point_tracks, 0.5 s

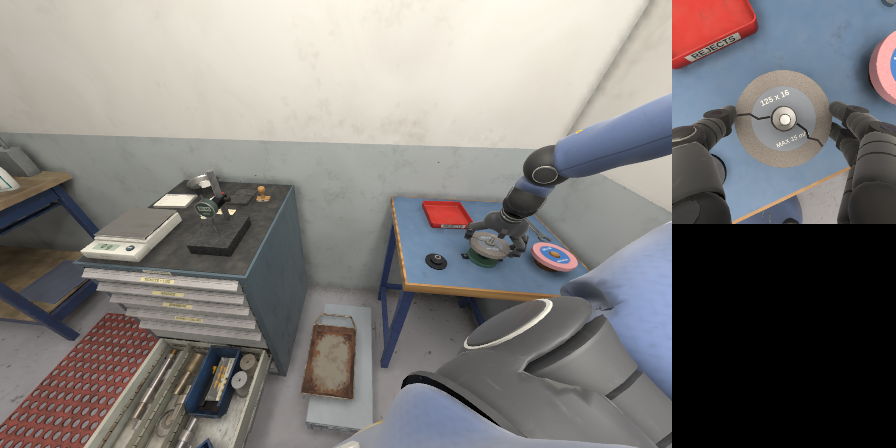R 545 66 791, 23 51 83, 83 34 -44, 115, tips 0 -70 177, 15 67 178, -15 68 178. Base. Head -32 38. Camera 629, 0 -78 -62
0: (502.8, 224.6, 0.691)
1: (468.5, 234.8, 0.820)
2: (512.0, 249.0, 0.762)
3: (0.000, -0.070, 0.177)
4: (0.015, 0.067, 0.178)
5: (-0.015, 0.068, 0.178)
base: (0.000, 0.000, 0.000)
head: (-0.550, 0.671)

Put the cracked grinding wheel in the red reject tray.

0: (507.5, 208.4, 0.668)
1: (474.1, 222.1, 0.794)
2: (514.1, 234.5, 0.741)
3: (0.000, -0.036, 0.176)
4: (0.015, 0.039, 0.178)
5: (-0.015, 0.039, 0.178)
head: (-0.548, 0.671)
